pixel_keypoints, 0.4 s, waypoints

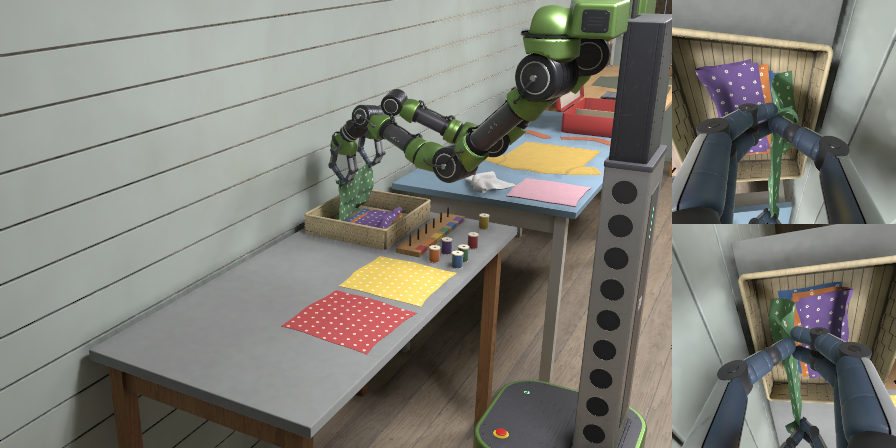R 108 -213 2608, -10 91 40, 85 28 -44, 0, tips 0 3 142, 12 15 145, -12 15 145. L 14 -147 2461, -10 91 41, -85 -29 44, 0, tips 0 -7 139, 12 -15 145, -12 -17 148. Base. Camera 897, -1 -94 -35

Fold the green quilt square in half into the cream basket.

R544372498537421498542423498t500509495i500491497m500492497 L516396498510448498515450498t500484488i500521490m500510497 B500500500
